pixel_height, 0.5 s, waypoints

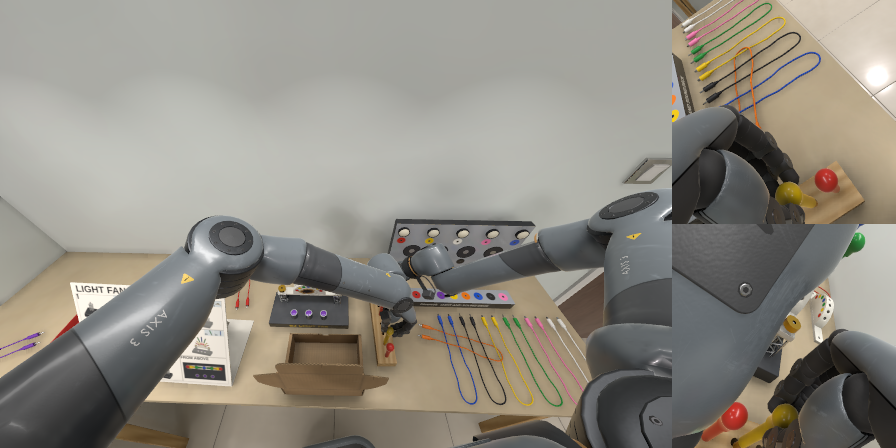R 156 659 400, 0 100 3, -96 -1 28, 10, tips 17 32 124, 25 60 125, 6 58 125, -13 42 61. L 154 648 273, -31 94 -11, -95 -31 3, 12, tips 16 -32 123, 25 -62 125, 6 -59 124, -14 -43 57. Base. Camera 781, 0 67 74, 100 0 0

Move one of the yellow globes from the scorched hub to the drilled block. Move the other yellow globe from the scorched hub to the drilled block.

R382290123500500500490t500504499i500495498m500499500r500500500 L389329131500500500488t505473489i498522491m500508497r500500500 B500500500
